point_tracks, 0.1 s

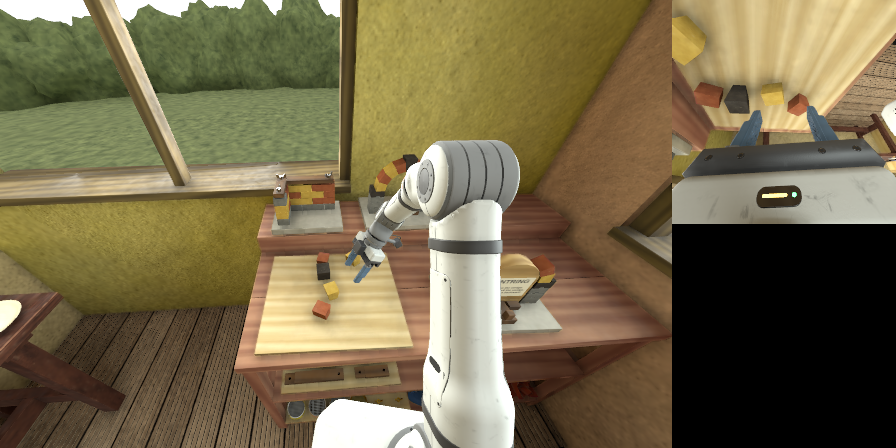R 56 152 771, -45 78 43, 33 59 -74, 65. Base. Head 8 39. Camera 753, 0 -77 -63
0: (371.2, 241.9, 0.720)
1: (347.4, 260.3, 0.802)
2: (357.4, 279.4, 0.740)
base: (0.000, 0.000, 0.000)
head: (0.134, 0.687)

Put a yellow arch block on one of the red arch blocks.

0: (355.2, 247.3, 0.739)
1: (332.9, 264.9, 0.819)
2: (342.2, 283.9, 0.758)
